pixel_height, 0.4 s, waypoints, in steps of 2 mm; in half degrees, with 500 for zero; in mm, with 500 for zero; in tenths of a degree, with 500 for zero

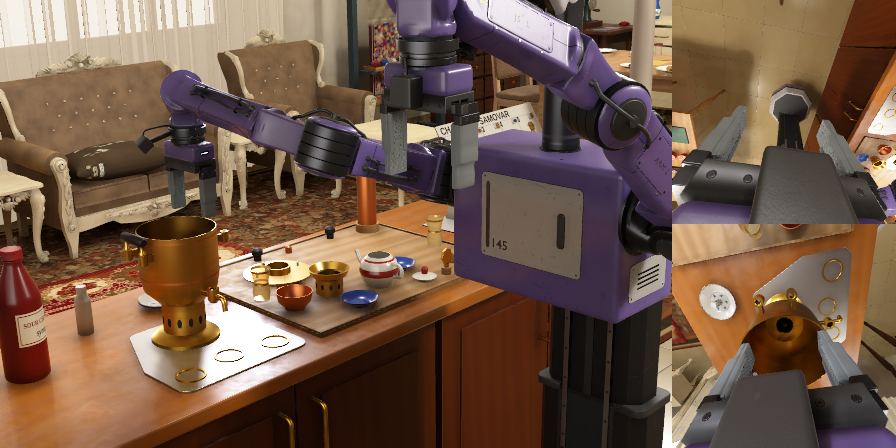R -285 495 1753, 0 100 -1, 70 0 -72, 84. L 98 275 1094, 0 100 0, -68 0 74, 94. Base. Camera 1684, -1 29 96, 100 3 0

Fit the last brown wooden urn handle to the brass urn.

R265199582500502500500 L427169705500500500500 B500500500
